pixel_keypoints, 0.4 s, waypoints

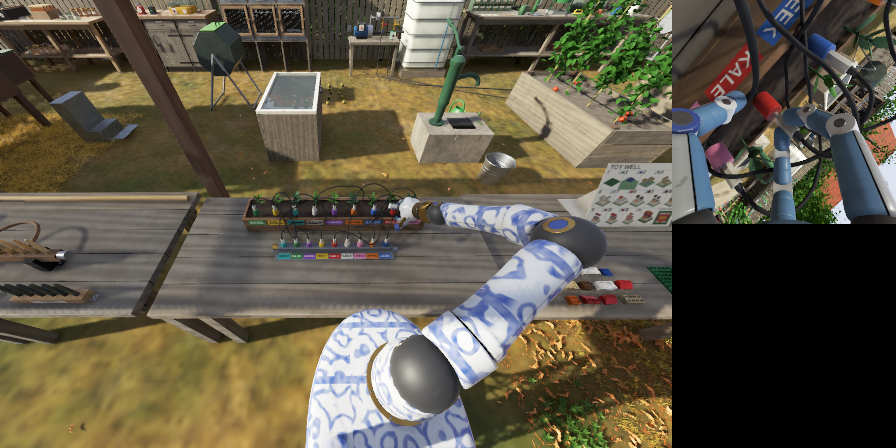R 249 -70 942, -31 -15 94, -27 -94 -23, 34, tips 0 -50 146, 11 1 142, -13 5 144. Base. Head 0 51. Camera 825, 0 -63 -78

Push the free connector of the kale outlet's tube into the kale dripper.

R576478504558482502556467505t500491502i483497491m519493489 B500500500 E500500
